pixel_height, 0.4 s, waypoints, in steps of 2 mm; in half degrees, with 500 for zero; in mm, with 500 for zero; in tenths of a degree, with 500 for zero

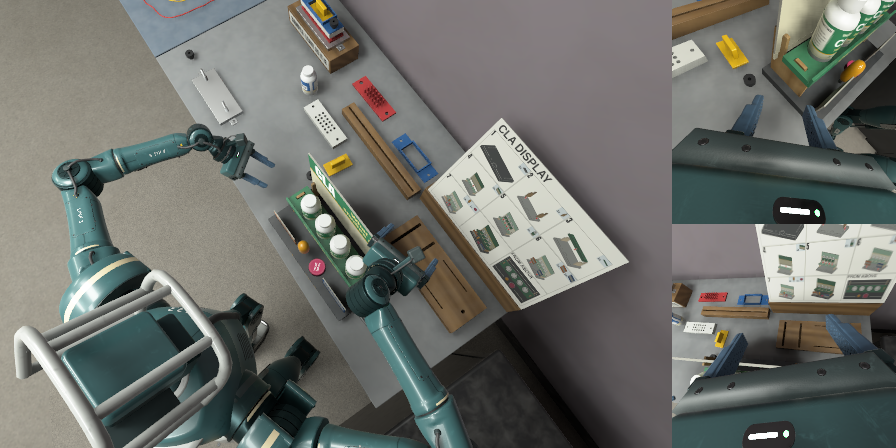R 155 830 190, 50 65 57, 75 -1 -66, 110. L -211 1045 454, 72 65 -22, -28 -1 -96, 56. Base. Camera 2005, -1 96 28, 100 1 0

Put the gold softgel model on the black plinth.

R448267590506484496500 L265173480 B500500500
